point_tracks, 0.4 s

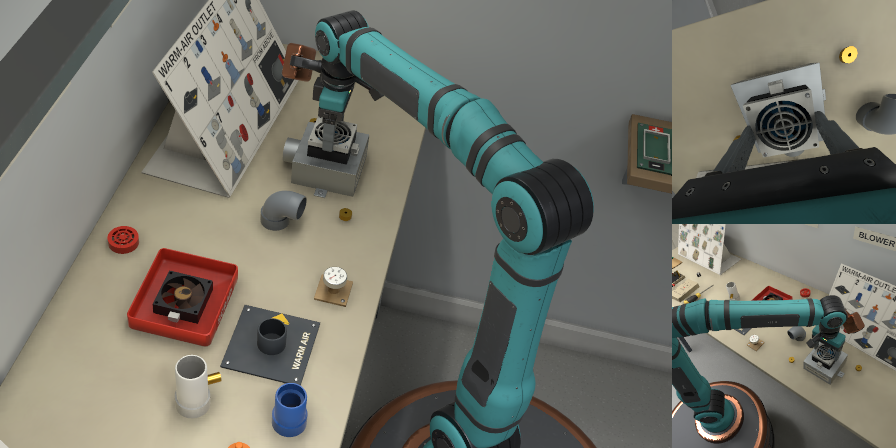R -5 -186 1896, -8 70 71, -23 68 -70, 81. Camera 1326, 8 -70 -71
0: (337.3, 81.5, 1.811)
1: (338.2, 114.7, 1.931)
2: (326.4, 145.7, 1.861)

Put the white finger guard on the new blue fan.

0: (336.8, 84.1, 1.816)
1: (337.2, 118.5, 1.933)
2: (326.5, 146.5, 1.869)
